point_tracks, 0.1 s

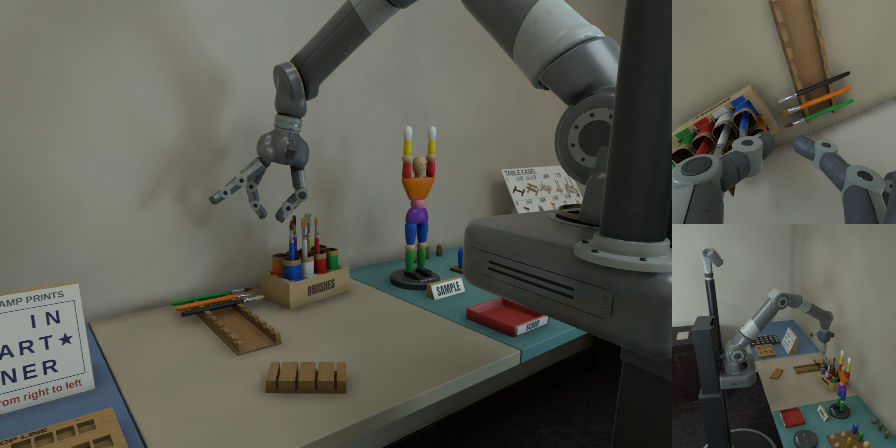R -140 -30 1041, -20 96 17, -96 -16 -25, 17, tips 0 -21 176, 30 123 159, 0 19 178, -30 118 163. Base. Camera 403, 0 -98 -20
0: (281.1, 155.3, 1.021)
1: (279.5, 210.8, 1.046)
2: (262.7, 208.1, 1.037)
3: (0.000, -0.021, 0.176)
4: (0.030, 0.123, 0.159)
5: (0.000, 0.019, 0.178)
6: (-0.030, 0.118, 0.163)
base: (0.000, 0.000, 0.000)

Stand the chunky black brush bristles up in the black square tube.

0: (275.2, 166.9, 1.009)
1: (272.4, 222.9, 1.032)
2: (255.8, 218.9, 1.033)
3: (0.000, -0.022, 0.176)
4: (0.030, 0.125, 0.157)
6: (-0.030, 0.121, 0.160)
